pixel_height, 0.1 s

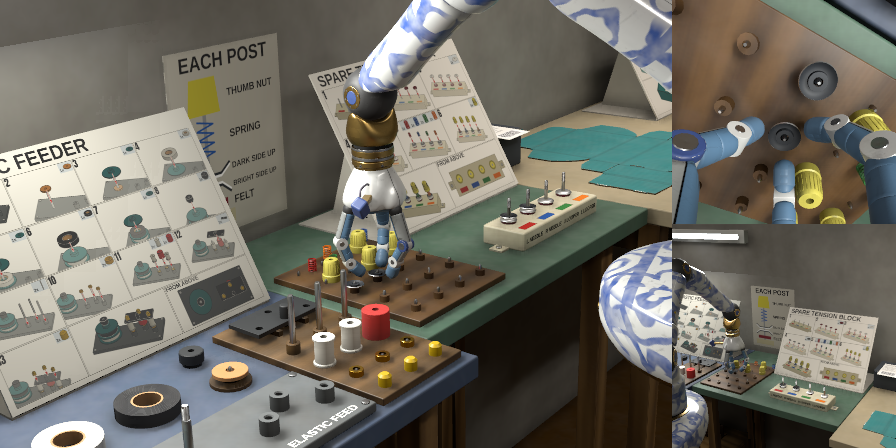R 38 547 1409, 1 100 0, -72 1 69, 36, tips 0 -26 147, 22 13 146, -22 13 147. Base. Camera 582, -1 32 95, 100 4 0

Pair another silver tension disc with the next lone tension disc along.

R377268028500500500501i500500500m500500500 B500500500
